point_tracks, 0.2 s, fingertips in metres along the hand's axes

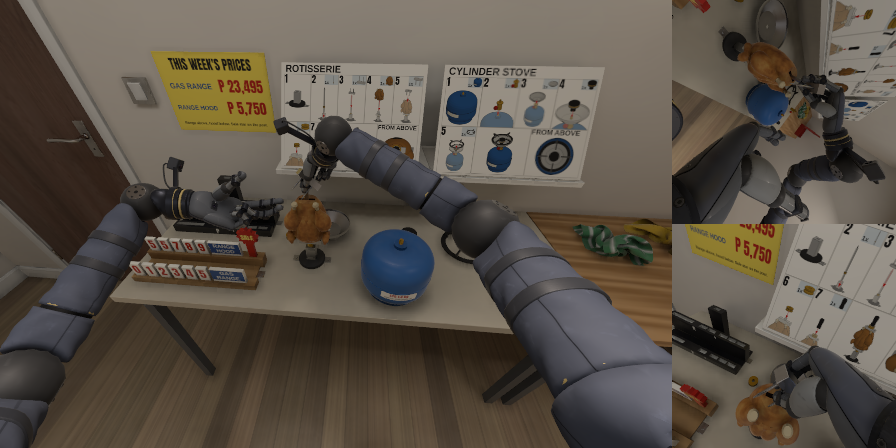R -82 -101 689, -35 71 61, 5 -64 77, 2, tips 16 38 124, 24 53 125, 6 57 126, -10 40 63, -21 39 57. L -152 -64 518, 89 -27 -36, -45 -42 -79, 96, tips 15 9 124, 24 -102 125, 6 -102 125, -10 -41 66, -21 -39 59. Base. Head -10 41. Camera 669, 0 -76 -66
0: (318.5, 145.3, 0.616)
1: (303.9, 187.4, 0.680)
2: (305.0, 183.2, 0.697)
3 thumb: (0.016, 0.038, 0.124)
4 index: (0.024, 0.053, 0.125)
5 middle: (0.006, 0.057, 0.126)
6 ring: (-0.010, 0.040, 0.063)
7 little: (-0.021, 0.039, 0.057)
10: (216.4, 208.4, 0.562)
11: (238.1, 175.0, 0.472)
12: (277.4, 204.9, 0.564)
13 thumb: (0.015, 0.009, 0.124)
14 index: (0.024, -0.102, 0.125)
15 middle: (0.006, -0.102, 0.125)
16 ring: (-0.010, -0.041, 0.066)
17 little: (-0.021, -0.039, 0.059)
base: (0.000, 0.000, 0.000)
head: (-0.174, 0.714)

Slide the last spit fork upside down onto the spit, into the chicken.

0: (318.2, 140.6, 0.608)
1: (303.5, 183.4, 0.674)
2: (304.6, 179.6, 0.689)
3 thumb: (0.015, 0.039, 0.124)
4 index: (0.024, 0.052, 0.125)
6 ring: (-0.010, 0.040, 0.062)
10: (216.4, 208.4, 0.562)
11: (238.0, 175.0, 0.472)
12: (277.4, 204.9, 0.564)
13 thumb: (0.015, 0.008, 0.124)
head: (-0.175, 0.714)
